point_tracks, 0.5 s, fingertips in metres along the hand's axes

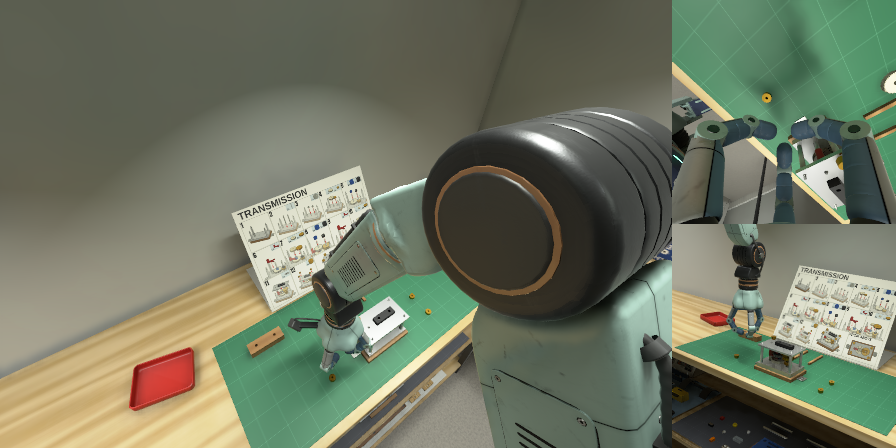R 9 287 646, 1 75 67, 51 -57 64, 19, tips 0 -18 133, 15 9 133, -15 9 133. Base. Camera 724, 0 -75 -66
0: (339.0, 323.0, 0.566)
1: (334.3, 358.0, 0.633)
2: (343.1, 343.1, 0.658)
3 thumb: (0.000, -0.018, 0.133)
4 index: (0.015, 0.009, 0.133)
5 middle: (-0.015, 0.009, 0.133)
base: (0.000, 0.000, 0.000)

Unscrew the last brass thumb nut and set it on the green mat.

0: (355.9, 290.2, 0.595)
1: (345.4, 319.8, 0.676)
2: (362.1, 321.6, 0.672)
